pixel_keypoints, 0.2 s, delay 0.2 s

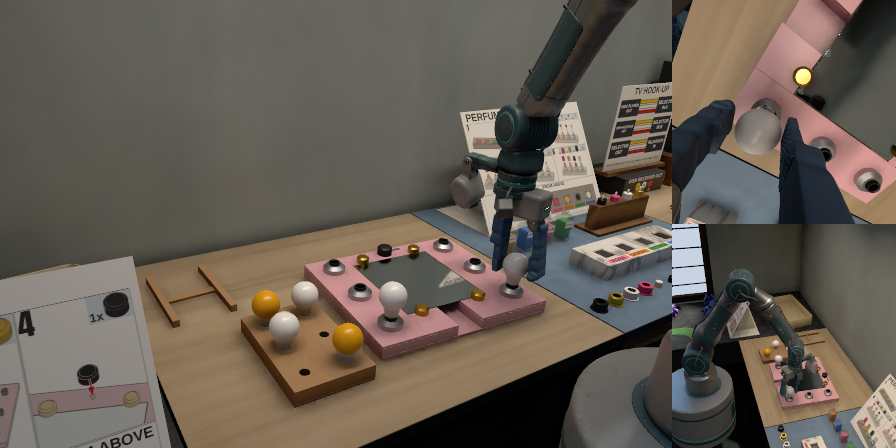R 298 71 974, -4 92 39, -71 -30 64, 54. Base. Camera 514, 4 -92 -39

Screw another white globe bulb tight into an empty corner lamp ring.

R675471477683564511645568446 B500500500
